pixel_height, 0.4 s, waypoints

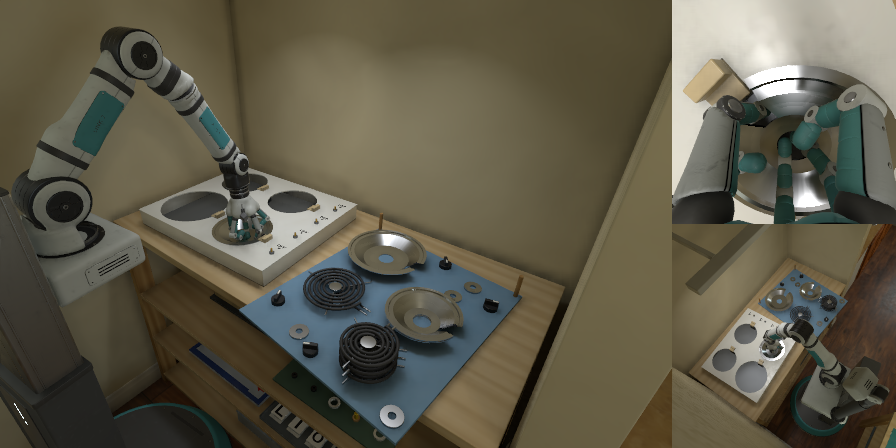R -274 721 1113, 9 99 -7, -78 12 62, 34, tips 0 -37 148, 25 -8 108, 8 15 147, -11 17 149, -26 -8 108. Base. Camera 761, 1 51 86, 100 -2 0

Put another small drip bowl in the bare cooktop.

R248228075500500500499t500502499i501499501m503500499r499499498l500500500 B500500500
